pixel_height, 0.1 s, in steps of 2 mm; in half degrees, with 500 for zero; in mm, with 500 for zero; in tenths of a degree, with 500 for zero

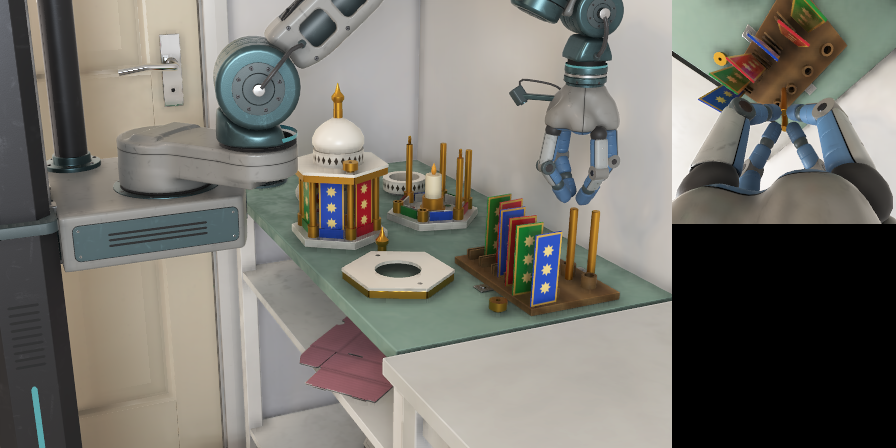R 353 389 1273, 0 100 0, 96 0 29, 17, tips 0 -18 157, 18 0 157, 0 18 157, -18 0 157. Base. Camera 1304, 0 33 95, 100 1 0

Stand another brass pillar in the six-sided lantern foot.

R575198451500500500501t500500500i501500500r499500500 B500500500
